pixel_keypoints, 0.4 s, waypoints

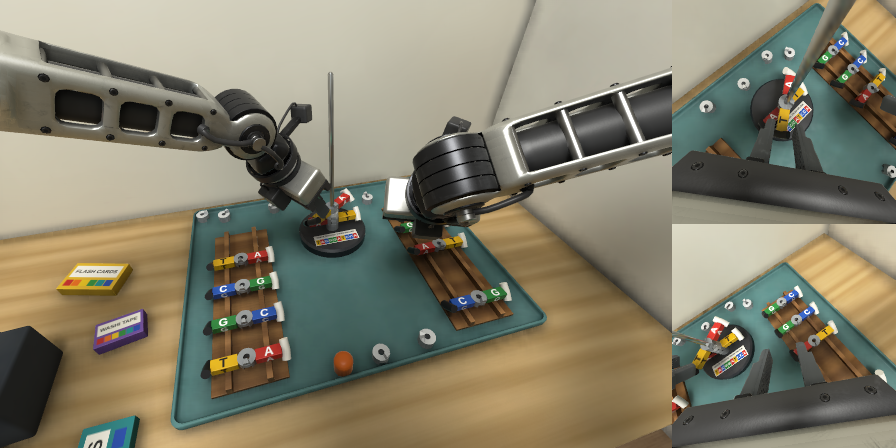R 127 -13 480, 10 15 98, 99 10 -12, 34. L -36 -31 523, 33 39 86, 75 44 -49, 26. Base. Head -12 42. Camera 429, 0 -75 -66

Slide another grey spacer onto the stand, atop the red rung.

R505480454494500466529505465 L371464352439541349427514370 B500500500
